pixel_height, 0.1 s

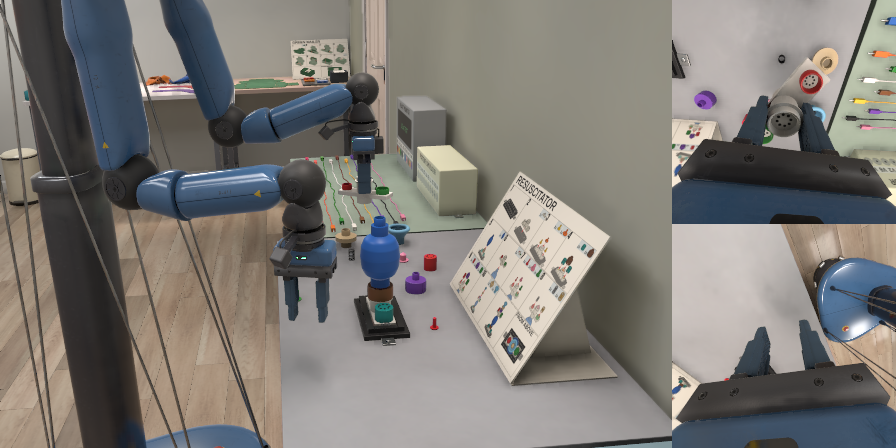R -62 511 1027, 0 100 0, -98 0 19, 40. L 54 441 1538, 1 100 0, 2 0 100, 41. Base. Camera 623, -1 33 94, 100 3 0

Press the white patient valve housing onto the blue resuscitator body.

R308312111500500500500 L364185182500500500494 B485510515
